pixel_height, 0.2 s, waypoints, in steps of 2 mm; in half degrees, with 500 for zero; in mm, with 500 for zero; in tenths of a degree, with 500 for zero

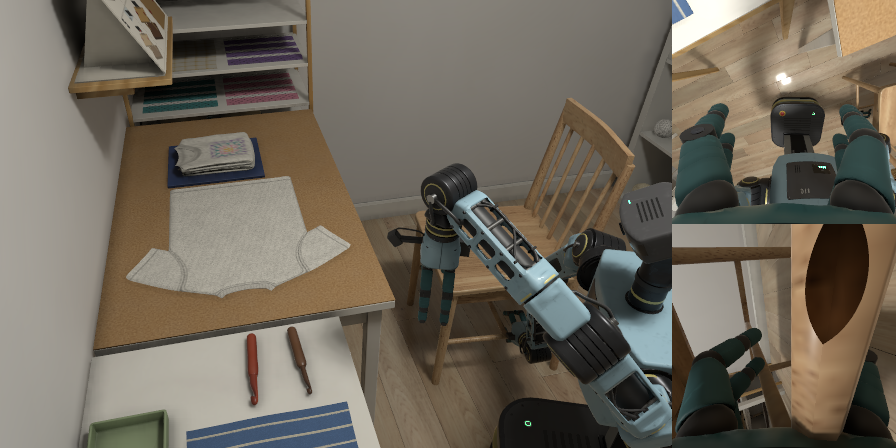R 611 1458 1364, -8 37 92, 3 93 -37, 45, tips 19 -31 131, 19 30 132, -19 31 132, -19 -31 131. L 179 712 743, 0 100 0, 17 0 99, 112, tips 19 66 131, 19 -66 131, -19 -66 131, -19 66 131. Base. Camera 1640, 0 60 80, 100 0 0

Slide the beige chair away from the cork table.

R509318092499502500499t500501500i500500500m500500500r500500500 L434290464500500500500 B500498500
